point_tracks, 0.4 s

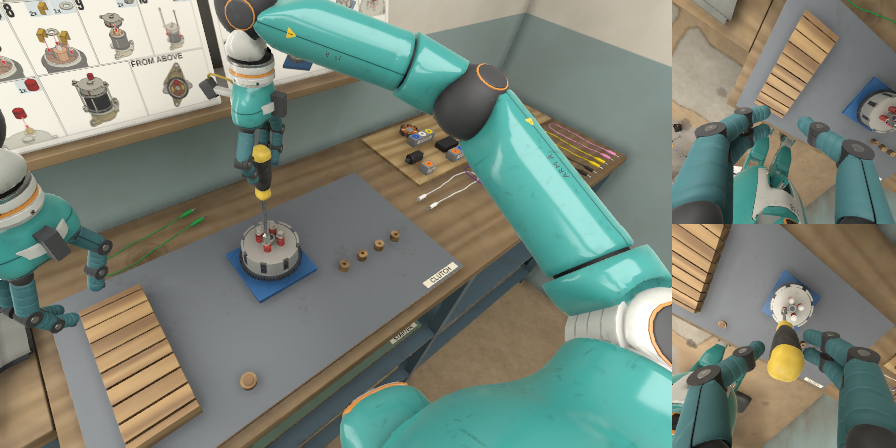R -124 -96 592, -8 68 73, 27 -69 67, 42, tips 0 -30 145, 12 29 147, -12 29 146. L -307 86 430, -9 68 73, 39 -65 66, 30, tips 0 24 145, 12 -23 147, -12 -23 147. Base. Camera 692, 9 -68 -73
0: (253.4, 95.7, 0.505)
1: (251.6, 175.6, 0.572)
2: (267.0, 153.6, 0.613)
3: (0.000, -0.030, 0.145)
4: (0.012, 0.029, 0.147)
5: (-0.012, 0.029, 0.146)
10: (22.6, 227.7, 0.343)
11: (93.9, 279.9, 0.447)
12: (58.2, 312.4, 0.414)
13: (0.000, 0.024, 0.145)
14: (0.012, -0.023, 0.147)
15: (-0.012, -0.023, 0.147)
base: (0.000, 0.000, 0.000)

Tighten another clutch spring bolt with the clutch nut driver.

0: (255.4, 95.6, 0.505)
1: (271.0, 174.4, 0.577)
2: (251.0, 154.4, 0.608)
10: (22.6, 227.7, 0.343)
11: (93.9, 280.0, 0.447)
12: (58.2, 312.4, 0.414)
14: (0.012, -0.022, 0.147)
